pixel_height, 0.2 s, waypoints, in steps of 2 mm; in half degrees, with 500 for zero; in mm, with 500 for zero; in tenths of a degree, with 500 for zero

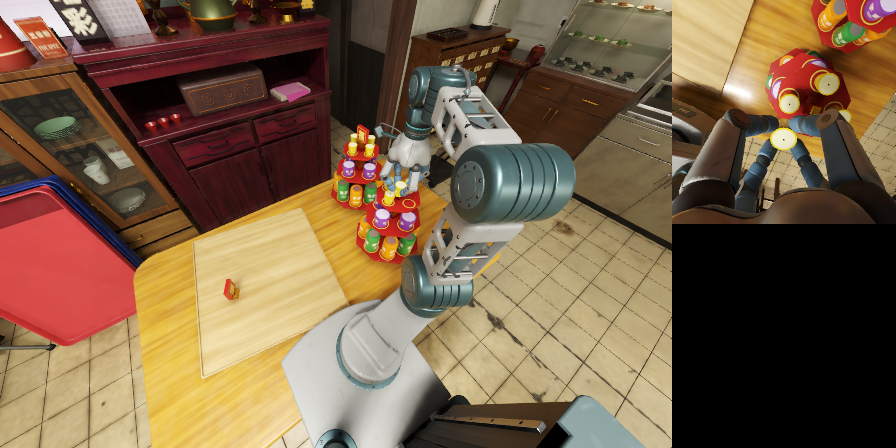R 188 446 504, -1 100 0, 99 1 15, 28, tips 0 -23 157, 22 0 157, 0 24 157, -24 0 157. Base. Camera 1545, 0 78 63, 100 0 0

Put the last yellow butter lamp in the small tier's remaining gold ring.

R412184545500508499486t500507497i488500495m500489495r512500495 B500500500
